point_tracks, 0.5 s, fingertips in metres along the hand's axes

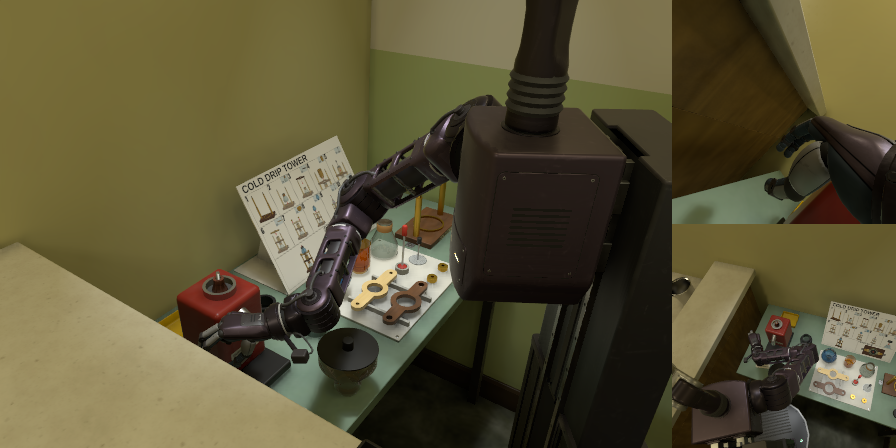R -206 238 972, -54 74 39, -84 -45 -31, 36, tips 12 15 104, 20 63 106, 5 63 105, -9 34 54, -18 34 49. Base. Camera 860, 0 -87 -50
0: (250.2, 312.4, 0.925)
1: (231.3, 364.9, 0.981)
2: (202.5, 353.1, 0.963)
3 thumb: (0.012, 0.015, 0.104)
4 index: (0.020, 0.063, 0.106)
5 middle: (0.005, 0.063, 0.105)
6 ring: (-0.009, 0.034, 0.054)
7 little: (-0.018, 0.034, 0.049)
base: (0.000, 0.000, 0.000)

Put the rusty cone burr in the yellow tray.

0: (231.5, 234.0, 0.948)
1: (228.6, 291.9, 1.009)
2: (198.3, 284.6, 0.995)
3 thumb: (0.012, 0.014, 0.105)
